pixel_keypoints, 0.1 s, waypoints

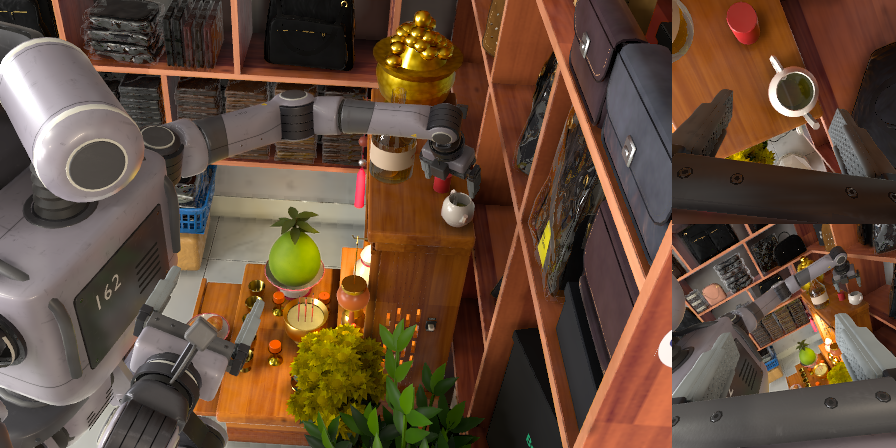R -143 86 886, 21 -58 79, 93 38 3, 94. L 244 -92 1595, 20 46 87, 82 41 -40, 94. Camera 1913, 4 -76 -65

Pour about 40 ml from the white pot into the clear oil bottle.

R339720500 L610390503638452503591421503
